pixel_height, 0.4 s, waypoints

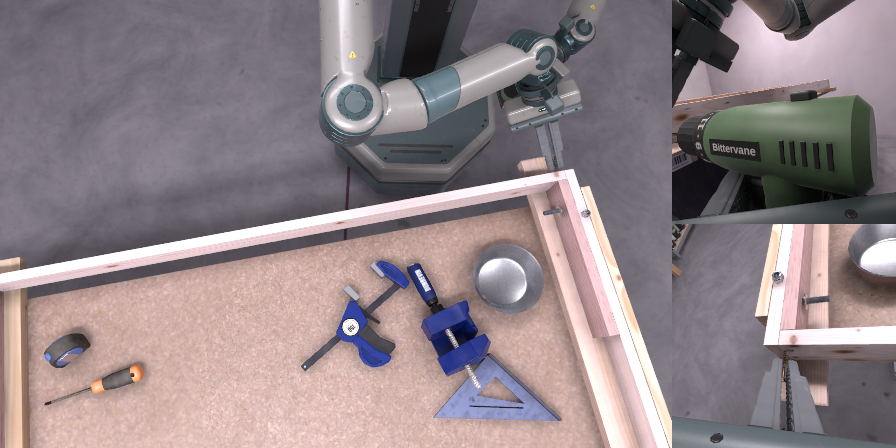R 439 976 415, 42 78 -46, -91 40 -15, 7. L 348 1024 591, -77 -1 -64, -64 0 77, 55. Camera 1050, -1 96 28, 100 1 0

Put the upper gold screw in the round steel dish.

R551156074501499501493 L495096027501500498498
